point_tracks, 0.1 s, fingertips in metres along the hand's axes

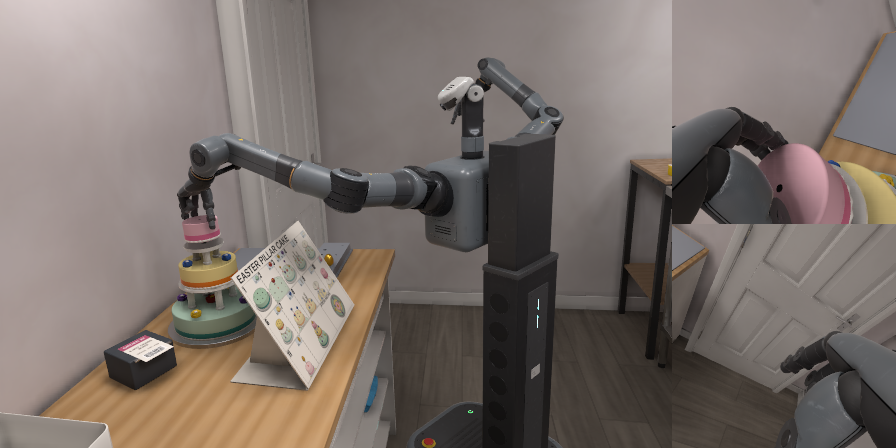R 540 -428 2103, 9 96 28, -90 -5 43, 71, tips 17 -13 122, 29 104 124, 6 43 75, -13 40 66. L -366 -8 1385, 5 95 29, 73 17 -67, 90, tips 17 6 124, 29 -101 125, 6 -100 125, -14 -43 57. Base. Camera 671, -8 -95 -29
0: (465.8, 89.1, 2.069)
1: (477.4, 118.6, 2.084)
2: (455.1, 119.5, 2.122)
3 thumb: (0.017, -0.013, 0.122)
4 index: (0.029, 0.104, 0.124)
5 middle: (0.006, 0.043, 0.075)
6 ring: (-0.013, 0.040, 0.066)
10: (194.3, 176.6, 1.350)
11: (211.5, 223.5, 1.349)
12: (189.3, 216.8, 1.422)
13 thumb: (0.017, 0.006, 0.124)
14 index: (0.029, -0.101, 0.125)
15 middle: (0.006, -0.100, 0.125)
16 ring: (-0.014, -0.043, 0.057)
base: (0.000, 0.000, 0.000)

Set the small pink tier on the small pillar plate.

0: (465.8, 89.1, 2.069)
1: (477.3, 118.7, 2.084)
2: (455.2, 119.5, 2.122)
3 thumb: (0.016, -0.013, 0.122)
4 index: (0.029, 0.105, 0.124)
10: (194.6, 178.5, 1.352)
11: (210.2, 224.9, 1.355)
12: (190.9, 219.0, 1.419)
13 thumb: (0.017, -0.006, 0.126)
14 index: (0.028, -0.092, 0.127)
15 middle: (0.006, -0.093, 0.126)
16 ring: (-0.013, -0.043, 0.057)
